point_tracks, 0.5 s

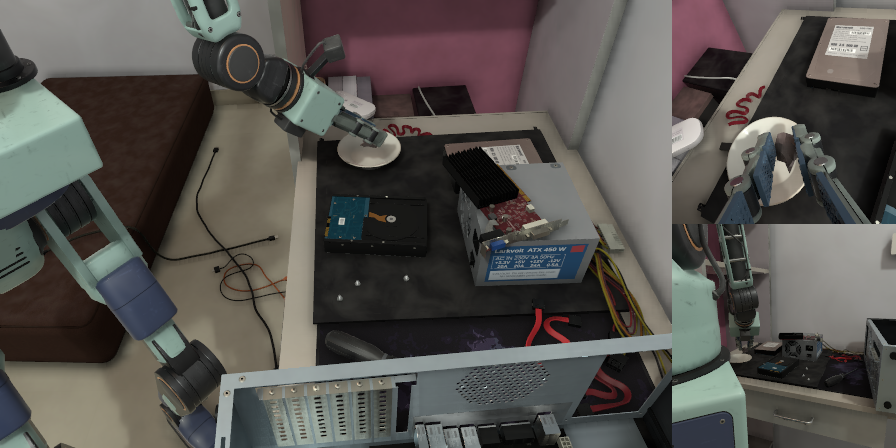R 52 -148 833, 65 17 74, 55 57 -61, 21. Camera 573, -6 -71 -70
0: (317.2, 104.2, 0.744)
1: (360.3, 124.3, 0.845)
2: (375.4, 136.0, 0.820)

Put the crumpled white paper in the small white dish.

0: (312.9, 97.5, 0.765)
1: (356.0, 118.3, 0.865)
2: (368.8, 128.1, 0.844)
